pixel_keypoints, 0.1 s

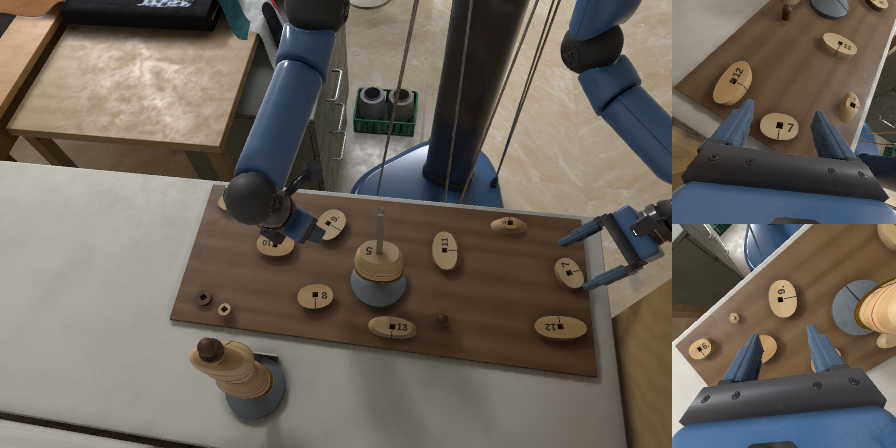R -61 3 877, 26 17 95, 81 50 -31, 62. L 447 71 868, -66 51 55, -25 -84 47, 79. Base. Camera 891, -6 -48 -88

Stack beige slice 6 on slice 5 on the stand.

R443475521434480514475495535 L806508500 B500500500
